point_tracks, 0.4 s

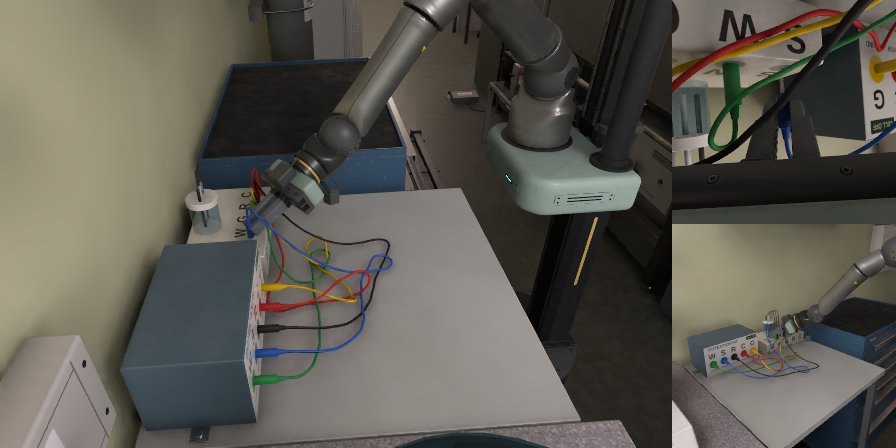R -142 2 870, -67 72 -18, 63 43 -65, 10. Camera 587, -3 -82 -57
0: (300.4, 175.6, 0.892)
1: (248.6, 220.3, 0.880)
2: (257.8, 227.7, 0.860)

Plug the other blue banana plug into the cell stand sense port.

0: (300.7, 176.6, 0.893)
1: (250.7, 222.7, 0.878)
2: (256.8, 227.6, 0.865)
